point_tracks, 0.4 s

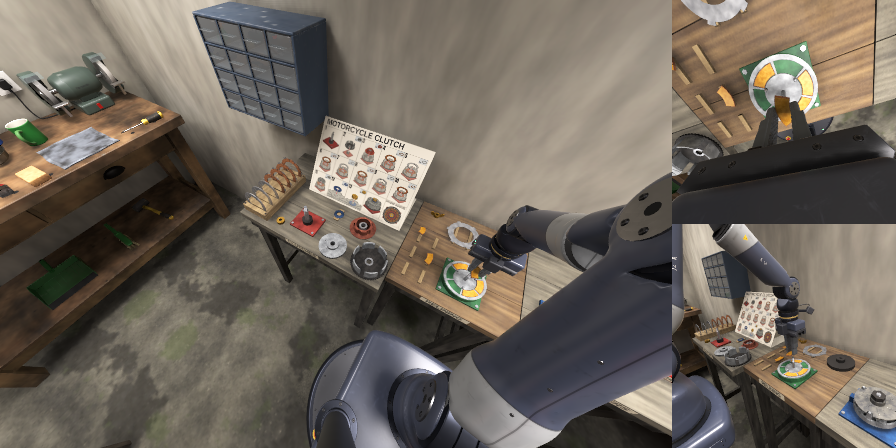R 410 134 651, 0 58 81, 82 46 -33, 20. Base. Camera 715, 0 -58 -81
0: (501.0, 248.8, 0.553)
1: (469.1, 265.4, 0.658)
2: (483.5, 272.8, 0.644)
base: (0.000, 0.000, 0.000)

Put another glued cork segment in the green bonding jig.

0: (473.5, 249.4, 0.605)
1: (448.4, 265.0, 0.709)
2: (460.2, 270.8, 0.698)
